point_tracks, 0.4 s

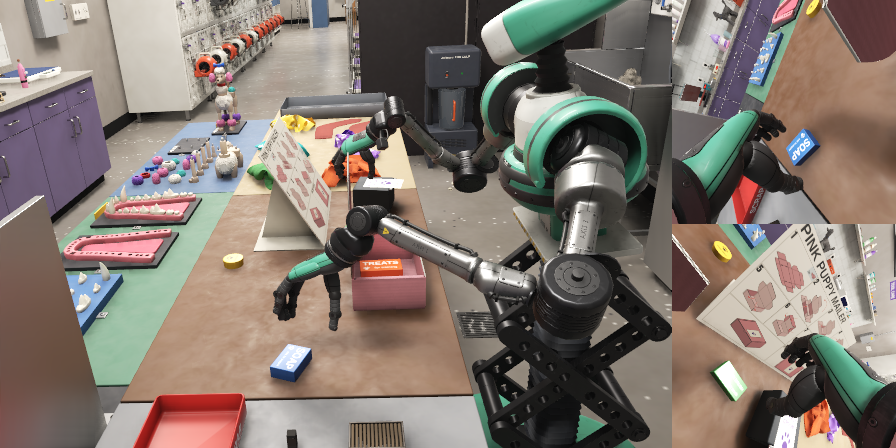R 53 -137 1588, 6 72 69, -98 -8 17, 66, tips 15 6 124, 21 87 125, 4 88 125, -12 87 122, -27 90 109. L -45 169 1049, -8 98 16, 87 14 -47, 76, tips 15 -1 125, 21 -92 126, 4 -92 125, -13 -93 121, -27 -94 107. Base. Camera 1476, -5 -91 -40
0: (352.7, 137.1, 1.505)
1: (370.0, 174.1, 1.580)
2: (339.0, 172.0, 1.595)
3: (0.015, 0.006, 0.124)
4: (0.021, 0.087, 0.125)
5: (0.004, 0.088, 0.125)
6: (-0.012, 0.087, 0.122)
7: (-0.027, 0.090, 0.109)
10: (314.9, 251.7, 1.029)
11: (333.3, 322.3, 1.026)
12: (288.2, 310.6, 1.072)
13: (0.015, -0.001, 0.125)
14: (0.021, -0.092, 0.126)
15: (0.004, -0.092, 0.125)
16: (-0.013, -0.093, 0.121)
17: (-0.027, -0.094, 0.107)
base: (0.000, 0.000, 0.000)

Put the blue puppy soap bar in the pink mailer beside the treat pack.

0: (352.6, 137.1, 1.505)
1: (369.9, 174.2, 1.581)
2: (338.9, 172.1, 1.595)
6: (-0.012, 0.088, 0.122)
10: (288.7, 258.9, 1.032)
11: (310.0, 328.3, 1.031)
12: (262.7, 319.2, 1.067)
14: (0.021, -0.093, 0.126)
15: (0.004, -0.093, 0.125)
